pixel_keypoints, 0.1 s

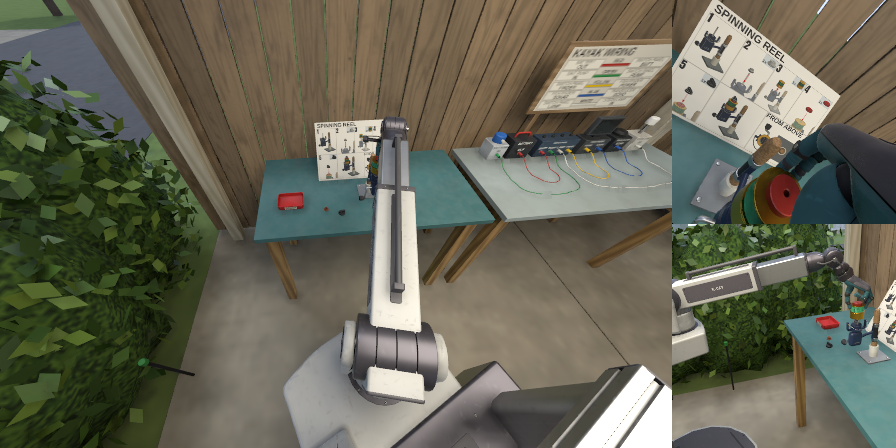R 185 -274 961, 0 64 77, 11 -77 63, 47, tips 15 14 122, 24 77 123, 6 75 123, -8 28 64, -17 31 56. Base. Camera 826, 0 -64 -77

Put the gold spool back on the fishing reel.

R546369513542413516542402507t500509499i499495500m500495499r500500499l501500501 B500500500
